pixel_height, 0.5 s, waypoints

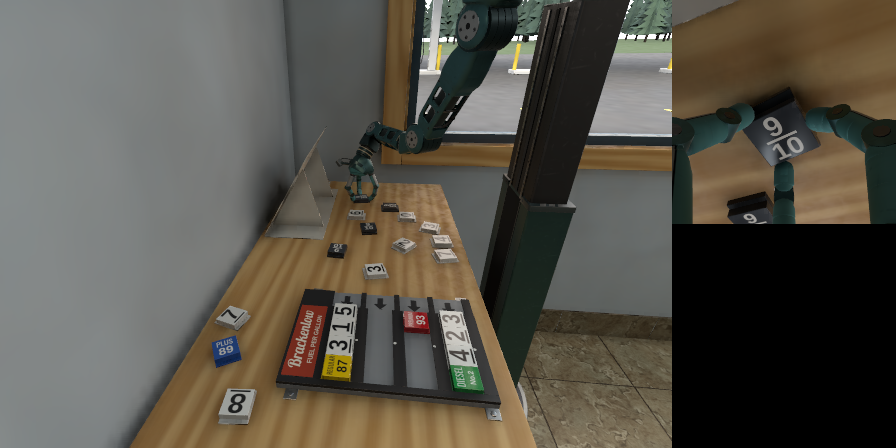R 88 552 1288, 0 100 0, 82 0 57, 54, tips 0 -36 152, 25 15 152, -35 20 153. Base. Camera 573, -1 47 89, 100 1 0

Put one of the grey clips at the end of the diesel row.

R358188054508486506484t500515496i490494496m519489494
